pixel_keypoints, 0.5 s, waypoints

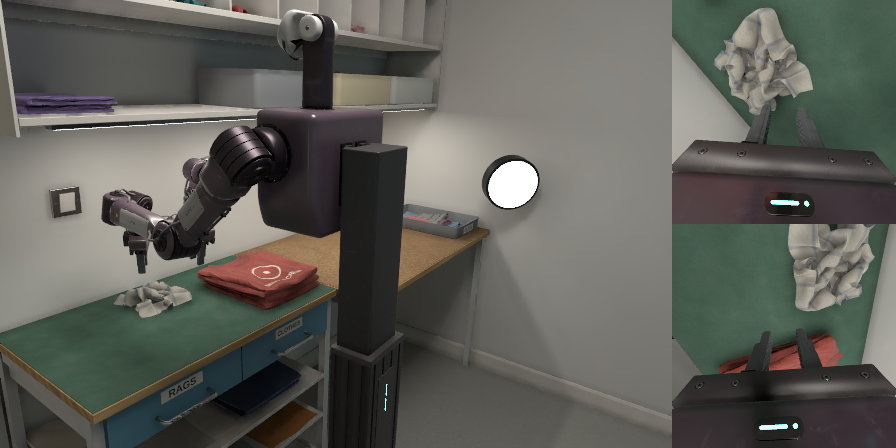R -430 105 1535, -17 88 45, -72 -42 55, 31. L -584 126 1502, -11 87 48, 20 49 -85, 33. Base. Camera 1517, 3 -96 -28

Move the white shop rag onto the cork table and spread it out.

R368490495376550488360541485 L304503508305565497310553500 B500500500
